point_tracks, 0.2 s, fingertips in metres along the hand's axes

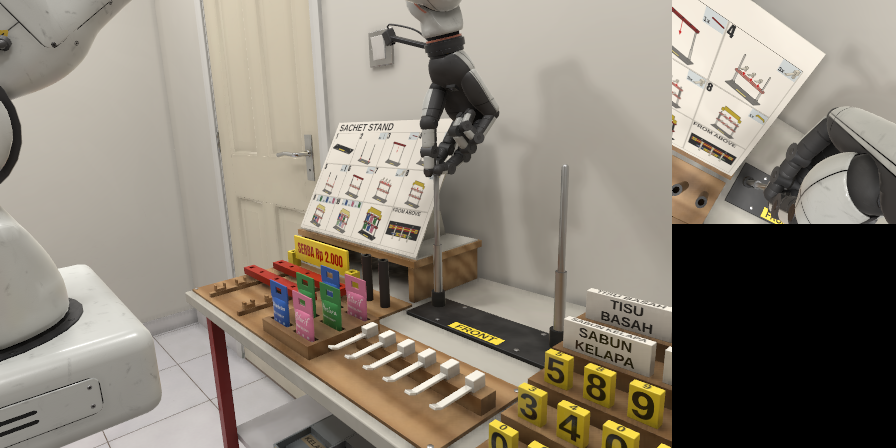R 176 -102 869, -31 95 -1, 79 26 56, 0, tips 22 60 175, 33 68 176, 8 66 173, -15 61 80, -31 60 72. Base. Camera 376, -7 -97 -22
0: (453.7, 103.1, 0.870)
1: (429.3, 164.6, 0.864)
2: (436.8, 168.2, 0.875)
3 thumb: (0.022, 0.060, 0.175)
4 index: (0.033, 0.068, 0.176)
5 middle: (0.008, 0.066, 0.173)
6 ring: (-0.015, 0.061, 0.080)
7 little: (-0.031, 0.060, 0.072)
base: (0.000, 0.000, 0.000)

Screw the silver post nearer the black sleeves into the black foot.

0: (461.4, 101.5, 0.854)
1: (430.3, 163.4, 0.869)
2: (440.0, 167.3, 0.873)
3 thumb: (0.025, 0.086, 0.163)
4 index: (0.030, 0.060, 0.172)
5 middle: (0.008, 0.061, 0.171)
6 ring: (-0.015, 0.061, 0.079)
base: (0.000, 0.000, -0.001)
